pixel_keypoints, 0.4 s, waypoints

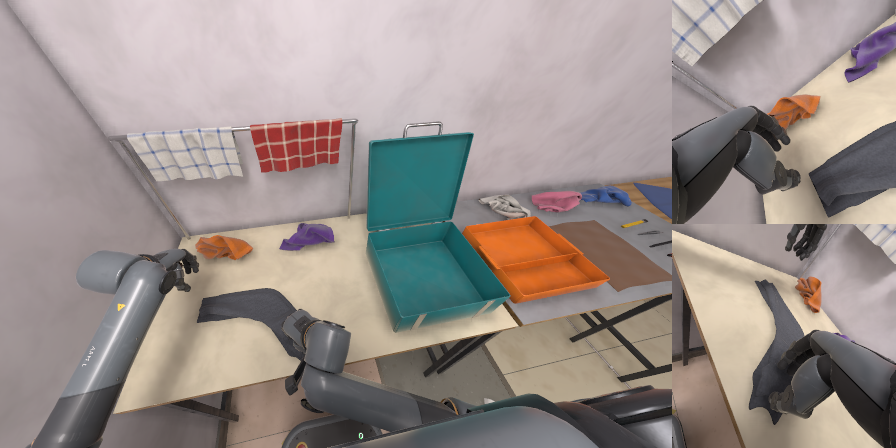R -97 310 595, -1 71 71, -68 -52 52, 37, tips 17 21 123, 26 73 124, 6 75 124, -15 74 121. L -406 148 617, 0 70 71, 19 70 -69, 40, tips 17 -18 124, 26 -75 125, 6 -75 125, -15 -75 121. Base. Head -10 45. Camera 683, 0 -71 -71

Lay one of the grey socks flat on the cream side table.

R459654524471693517458665523t500499500i500501500m500500500r500500500 L311485437335549444342523448t499500500i500500501m500500500r500500500 B500500500
